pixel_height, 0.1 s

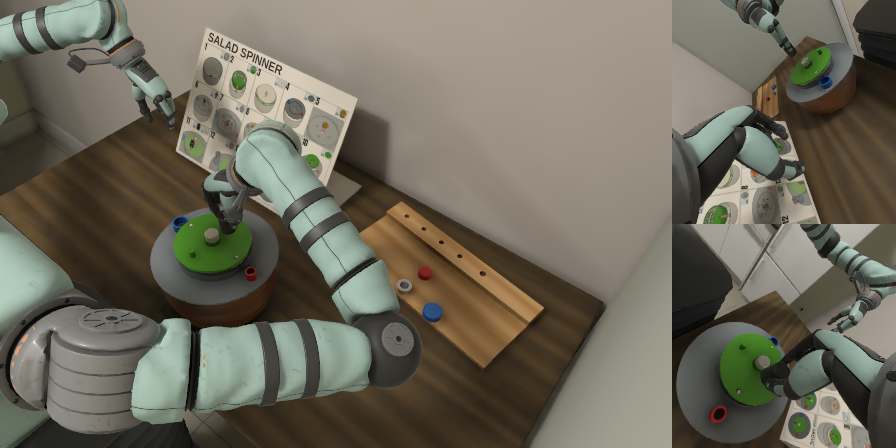R -157 655 611, 1 100 0, -79 0 61, 12, tips 14 23 104, 12 57 105, 6 38 53. L -314 652 854, 0 100 0, -88 0 48, 24, tips 13 -14 104, 13 -64 105, 6 -36 62. Base. Camera 878, 2 74 68, 100 -3 0

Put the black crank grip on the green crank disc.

R196225220499482501488t500511497i501490497m500500501 L159120226500500500501t500501500i500499500m500500500 B500500500
